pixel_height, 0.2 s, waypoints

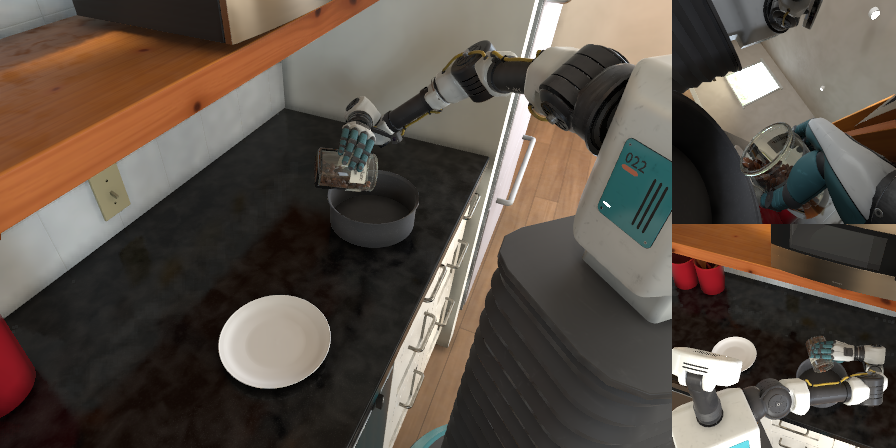R 32 564 852, -36 52 -77, 25 -75 -62, 85, tips 17 -3 124, 20 101 126, 4 92 125, -13 92 122, -28 93 108. Camera 705, 0 64 77, 100 0 0

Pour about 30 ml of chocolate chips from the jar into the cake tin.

R343172143500500501485t500546495i500478503m500488498r500497500l500500500
